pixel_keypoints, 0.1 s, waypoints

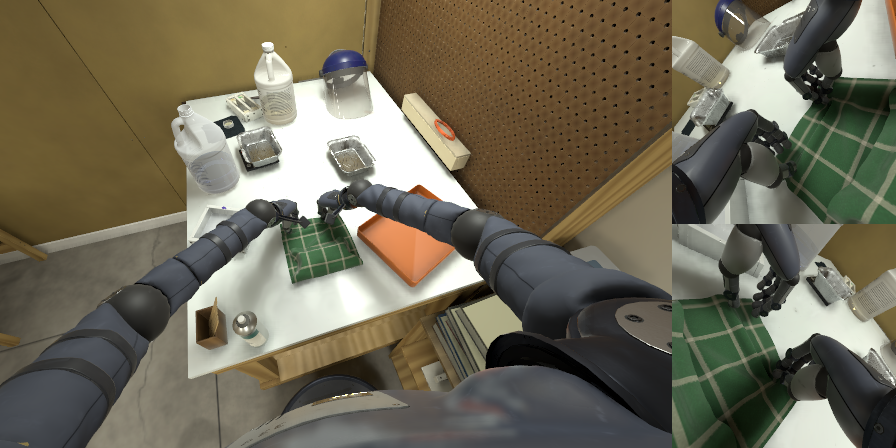R -23 -16 899, 0 57 82, -76 -54 37, 0, tips 15 54 119, 24 51 124, 4 54 123, -13 52 122, -27 54 109. L -141 6 861, 0 57 82, -23 80 -55, 19, tips 15 -30 124, 21 -64 126, 4 -64 125, -13 -64 122, -28 -65 109. Base. Head -15 55. Camera 1601, 0 -57 -82

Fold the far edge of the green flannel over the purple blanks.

R491457502494495501490490502t504516490i496487494m500494498r500500500l500500500 L449468499453512496457494502t500501500i500499500m500499500r500499500l500498500 B499500500 E498500
